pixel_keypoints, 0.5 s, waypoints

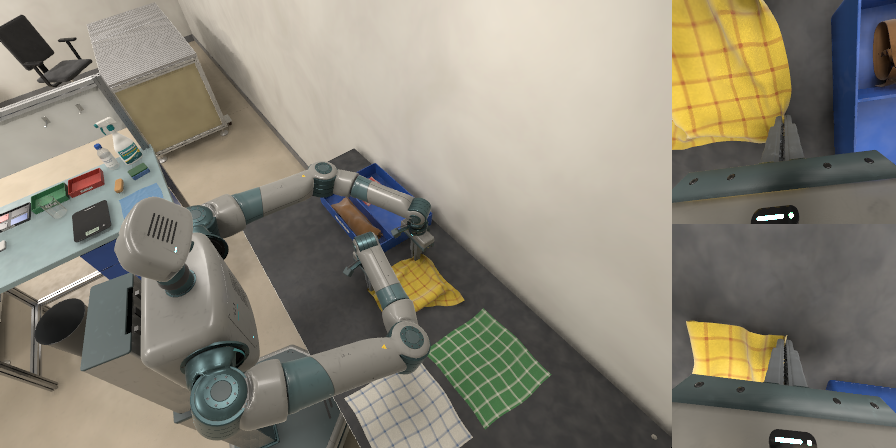R 131 229 1272, 14 63 76, -50 -61 61, 3. L 307 123 1328, 14 64 76, -50 -61 61, 4. Base. Camera 1150, -13 -63 -77

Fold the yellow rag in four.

R533567499538599496533589502 L580520499578546496580549502 B500500500
